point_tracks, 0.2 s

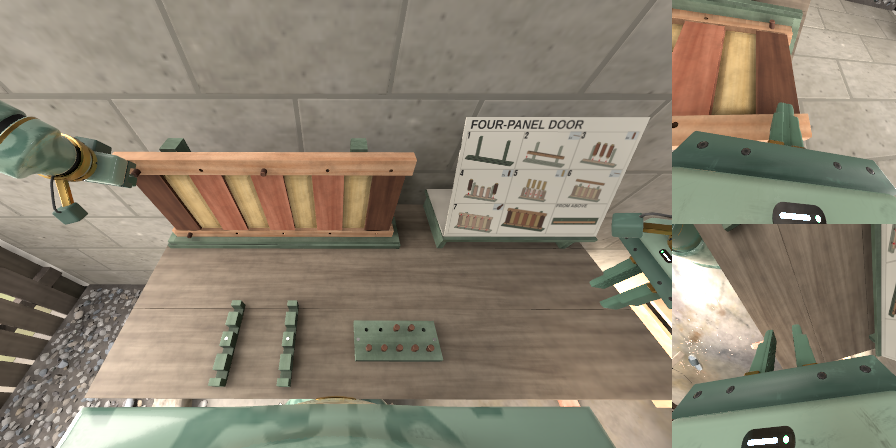R 437 110 368, 0 62 78, 19 -77 61, 24. L -438 -92 484, -18 5 98, -97 -14 -18, 0. Base. Head 0 51. Camera 605, 0 -62 -78
0: (701.3, 252.6, 0.274)
1: (615.2, 305.0, 0.355)
2: (600.4, 278.9, 0.382)
10: (74.1, 161.6, 0.366)
11: (121.7, 178.5, 0.482)
12: (132.5, 180.2, 0.486)
base: (0.000, 0.000, 0.000)
head: (-0.001, 0.898)

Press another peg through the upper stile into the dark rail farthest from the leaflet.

0: (701.4, 252.7, 0.274)
1: (615.2, 305.1, 0.355)
2: (600.4, 278.9, 0.382)
10: (77.6, 159.1, 0.371)
11: (123.8, 176.5, 0.487)
12: (134.6, 178.2, 0.491)
head: (-0.004, 0.896)
